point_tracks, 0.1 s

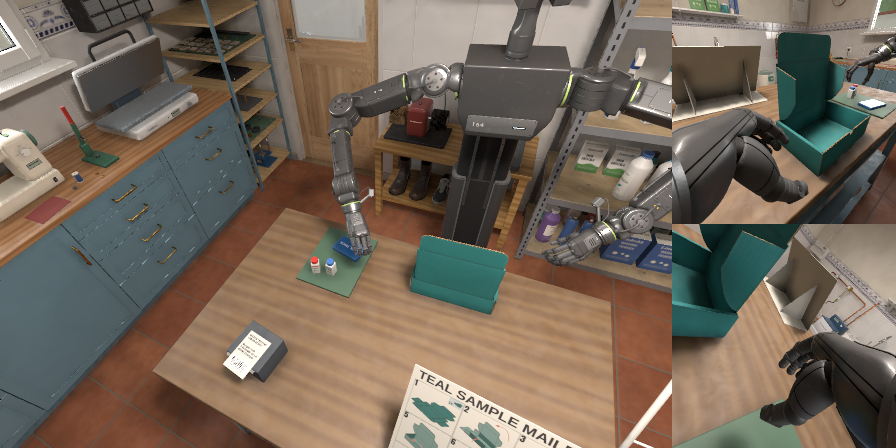R 90 70 1111, 14 80 59, 24 55 -80, 48, tips 12 9 105, 18 69 105, 3 70 105, -10 70 102, -23 72 92. L 622 71 1012, -48 26 84, 69 -47 55, 48, tips 13 -9 104, 18 -70 106, 3 -70 105, -10 -70 102, -23 -72 92. Base. Camera 1832, -9 -69 -71
0: (359.7, 214.4, 1.041)
1: (360.1, 238.9, 1.138)
2: (366.6, 251.6, 1.084)
3: (0.012, 0.009, 0.105)
4: (0.018, 0.069, 0.105)
5: (0.003, 0.070, 0.105)
6: (-0.010, 0.070, 0.102)
7: (-0.023, 0.072, 0.092)
10: (595.3, 238.0, 0.912)
11: (553.6, 241.4, 1.031)
12: (545.3, 253.5, 0.994)
13: (0.013, -0.009, 0.104)
14: (0.018, -0.070, 0.106)
15: (0.003, -0.070, 0.105)
16: (-0.010, -0.070, 0.102)
17: (-0.023, -0.072, 0.092)
base: (0.000, 0.000, 0.000)

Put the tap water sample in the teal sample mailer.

0: (334.0, 217.8, 1.049)
1: (336.4, 241.9, 1.146)
2: (341.0, 254.8, 1.091)
6: (-0.010, 0.069, 0.102)
7: (-0.023, 0.071, 0.092)
10: (595.3, 238.1, 0.912)
11: (553.5, 241.5, 1.031)
12: (545.3, 253.5, 0.993)
13: (0.013, -0.008, 0.104)
17: (-0.023, -0.071, 0.092)
